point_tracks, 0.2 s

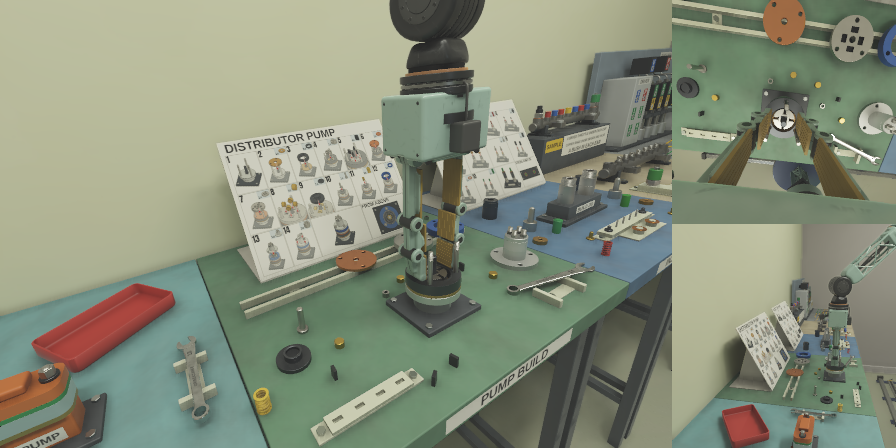R 150 51 508, 9 92 38, 86 -26 43, 50. Base. Camera 344, -9 -92 -37
0: (432.2, 181.3, 0.463)
1: (413.7, 262.5, 0.493)
2: (446.4, 249.0, 0.523)
base: (0.000, 0.000, 0.000)

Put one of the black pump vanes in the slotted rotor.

0: (432.5, 169.6, 0.457)
1: (413.7, 252.6, 0.487)
2: (446.8, 239.4, 0.517)
